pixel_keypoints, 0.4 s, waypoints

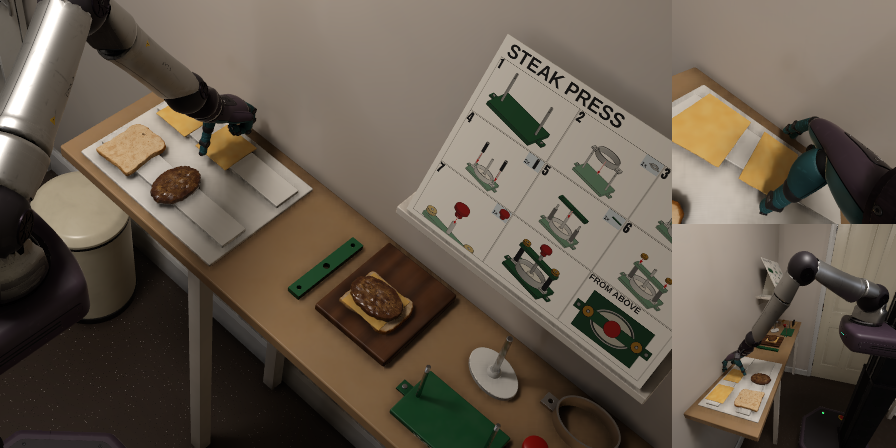R -223 -177 1945, -11 61 79, 68 -54 51, 96, tips 15 -12 123, 24 106 124, 6 106 126, -10 40 66, -22 39 59. Camera 2327, 11 -61 -78

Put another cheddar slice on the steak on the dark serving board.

R391305500369389500411347500t500500500i500500500m500500500r500500500l500500500
